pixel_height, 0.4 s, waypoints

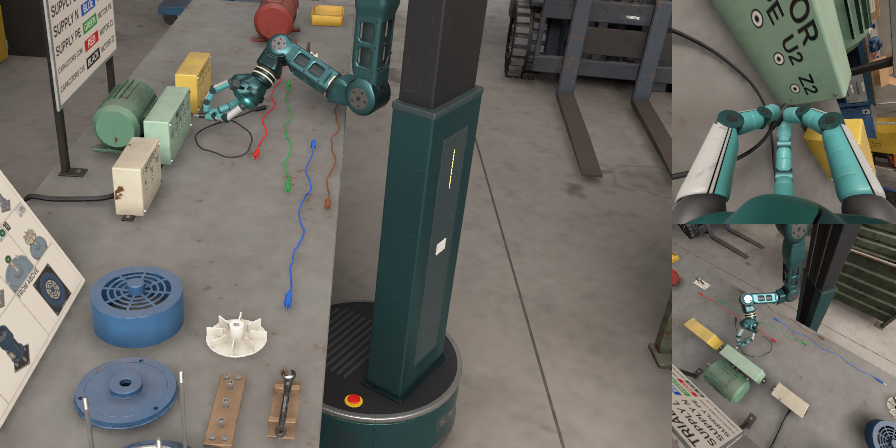R -282 761 1902, -84 54 2, -24 -42 88, 7, tips 0 -14 152, 7 4 149, -12 7 152. Base. Camera 815, 3 49 87, 100 -5 0

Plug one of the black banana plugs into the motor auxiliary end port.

R207110060500500500493t500505498i500500500m504496498
